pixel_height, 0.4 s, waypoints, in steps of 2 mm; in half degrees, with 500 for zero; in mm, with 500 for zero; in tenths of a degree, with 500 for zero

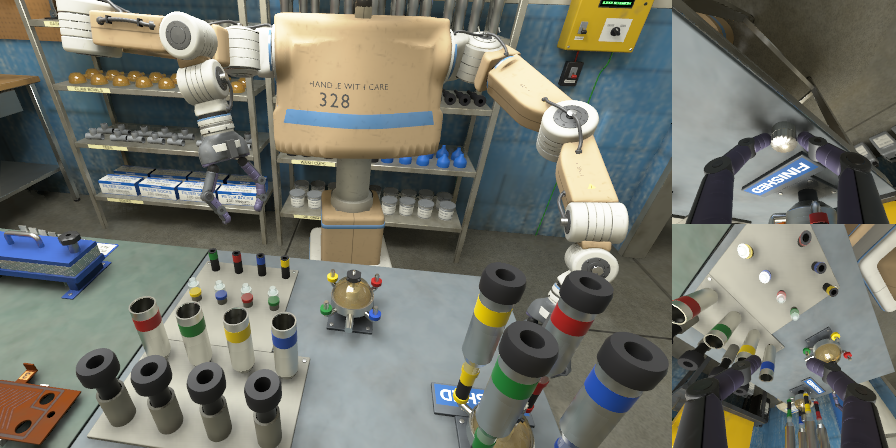R -173 355 601, 23 94 -25, 74 0 67, 52, tips 0 -34 146, 0 34 146. L 384 597 436, -27 94 -21, 61 0 -79, 29, tips 0 24 146, 0 -22 146. Base. Camera 1357, 1 54 84, 100 -3 0

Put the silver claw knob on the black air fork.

R240209501500500500501i500500500 L526362386500501500479t500480493i500529488 B500500500
